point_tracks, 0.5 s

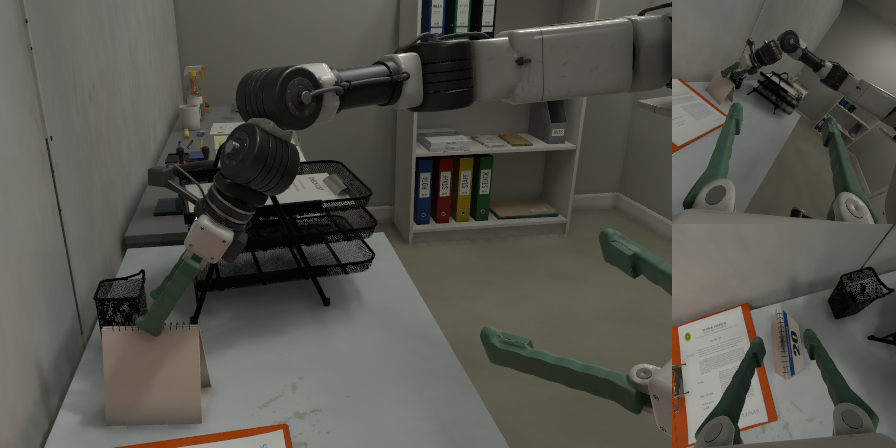R -238 112 828, -58 76 28, -4 -37 93, 62. L 182 59 504, -47 -25 85, 79 -55 28, 124. Camera 561, -1 -93 -36
0: (204.5, 238.6, 0.794)
1: (150.8, 322.2, 0.790)
2: (164.7, 291.9, 0.866)
10: (699.7, 359.5, 0.402)
11: (615.9, 245.9, 0.523)
12: (493.8, 348.0, 0.484)

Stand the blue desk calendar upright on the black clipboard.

0: (198.6, 264.7, 0.805)
1: (145.5, 347.3, 0.801)
2: (159.7, 315.2, 0.877)
10: (700.0, 359.7, 0.402)
11: (616.1, 246.0, 0.523)
12: (493.9, 348.1, 0.484)
